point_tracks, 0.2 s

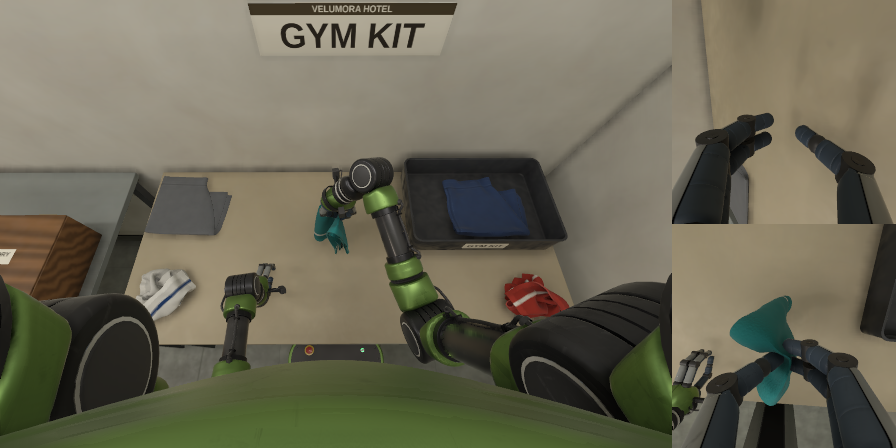R 5 -29 827, -1 29 96, 98 -18 6, 0, tips 0 -8 143, 12 7 145, -12 9 146. L -227 173 979, 7 -28 96, 0 96 28, 24, tips 0 21 145, 12 -20 146, -12 -20 146. Base. Head 0 64. Camera 1028, 0 -44 -90
0: (337.6, 197.4, 0.712)
1: (333.5, 213.7, 0.826)
2: (340.2, 212.5, 0.827)
3: (0.000, -0.008, 0.143)
4: (0.012, 0.007, 0.145)
5: (-0.012, 0.009, 0.146)
10: (257.3, 291.0, 0.864)
11: (269.3, 279.2, 0.985)
12: (268.5, 267.5, 0.973)
13: (0.000, 0.021, 0.145)
14: (0.012, -0.020, 0.146)
15: (-0.012, -0.020, 0.146)
base: (0.000, 0.000, 0.000)
head: (-0.001, 1.117)

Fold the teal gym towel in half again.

0: (334.9, 200.9, 0.727)
1: (331.1, 220.0, 0.837)
2: (337.9, 219.3, 0.838)
3: (0.000, 0.020, 0.126)
4: (0.012, -0.013, 0.134)
5: (-0.012, -0.014, 0.134)
10: (257.4, 291.1, 0.864)
11: (269.4, 279.2, 0.985)
12: (268.6, 267.5, 0.973)
13: (0.000, 0.022, 0.145)
14: (0.012, -0.020, 0.147)
15: (-0.012, -0.021, 0.146)
